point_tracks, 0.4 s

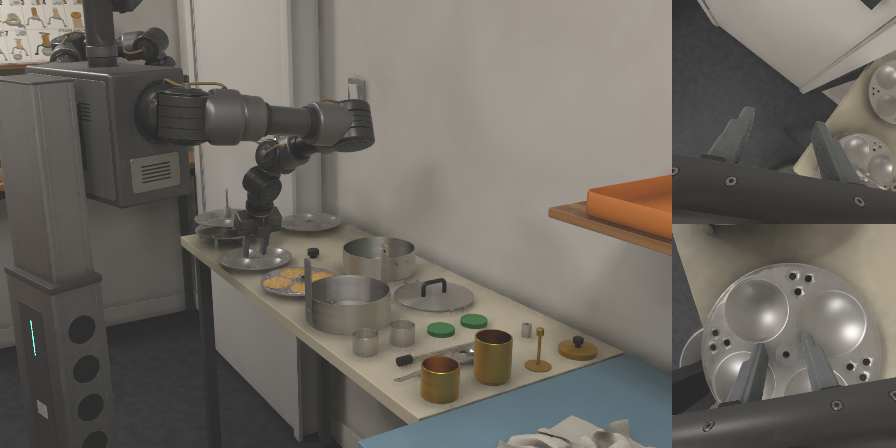R -210 68 2018, -15 79 60, 91 -12 39, 36. L -444 -277 2343, 26 77 58, 81 15 -56, 60. Base. Camera 1455, -1 -96 -28
0: (257.9, 212.5, 1.946)
1: (243.3, 250.8, 2.008)
2: (263.9, 247.9, 2.029)
10: (171.8, 96.1, 2.274)
11: (196.5, 131.9, 2.321)
12: (177.7, 129.7, 2.366)
base: (0.000, 0.000, 0.000)

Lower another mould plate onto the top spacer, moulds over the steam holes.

0: (258.0, 213.6, 1.947)
1: (250.1, 250.9, 2.016)
2: (257.5, 249.9, 2.023)
10: (171.7, 96.1, 2.274)
11: (196.5, 131.9, 2.321)
12: (177.7, 129.7, 2.366)
